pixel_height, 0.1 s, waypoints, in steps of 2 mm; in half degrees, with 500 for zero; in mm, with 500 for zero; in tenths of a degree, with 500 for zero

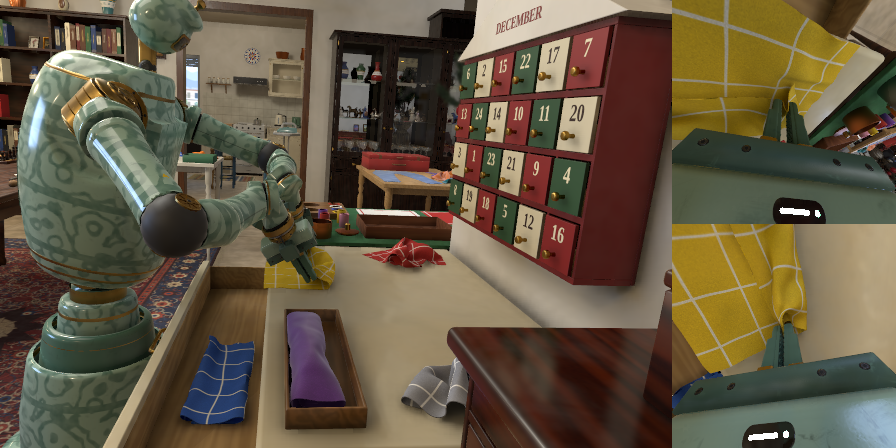R -39 342 1015, 47 83 29, 87 -48 -4, 3. L -67 339 1209, 23 87 44, -22 -39 89, 9. Base. Camera 1118, 1 21 98, 100 -6 0

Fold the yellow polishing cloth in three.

R308274388500500502503 L302249390500500501497 B500500500
